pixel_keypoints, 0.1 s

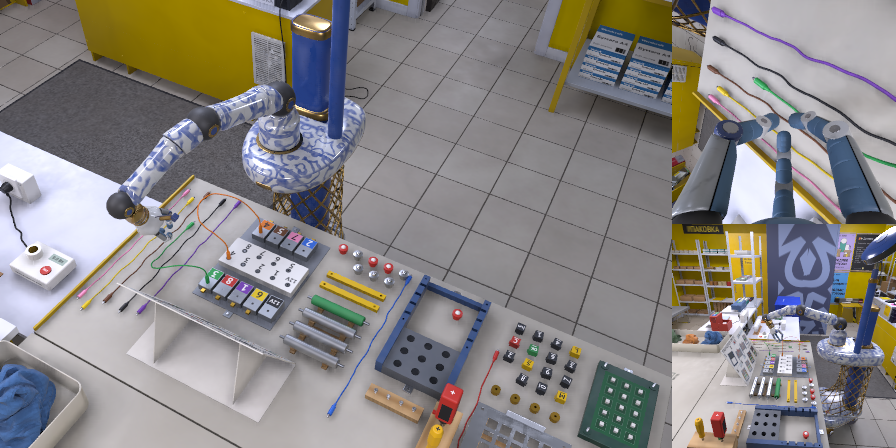R -519 19 1982, 25 27 93, -48 87 -13, 14, tips 0 -15 146, 13 7 147, -14 8 146. Base. Camera 2382, 4 -69 -72

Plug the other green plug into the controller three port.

R317489519344493516338507519t500499500i501501500m499501500 B500500500
